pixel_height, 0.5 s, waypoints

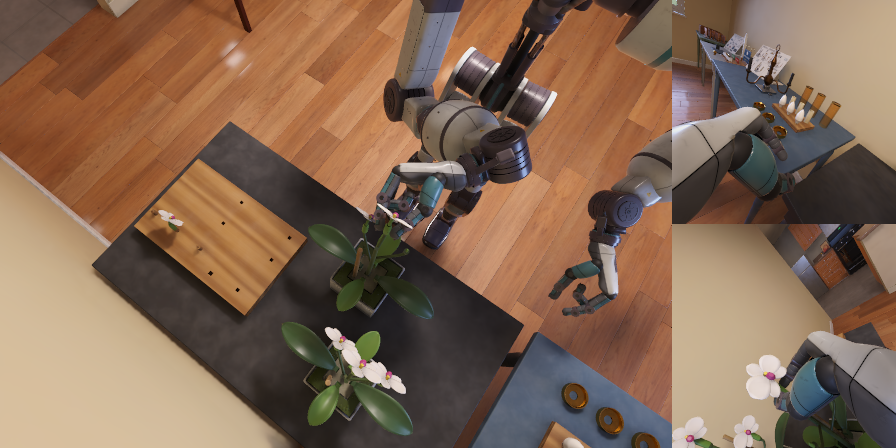R 100 718 239, -51 26 -82, -84 7 54, 2, tips 22 42 153, 24 73 155, 9 56 78. L 561 1013 139, -66 62 -44, -55 1 83, 12, tips 21 -35 153, 23 -81 155, 9 -54 93. Base. Camera 1147, 0 95 32, 100 0 0

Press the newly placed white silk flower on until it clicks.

R389225428500500500510t500493500i499508500m500499510 L563301133500500500499t500500500i500500500m500500500 B500500500
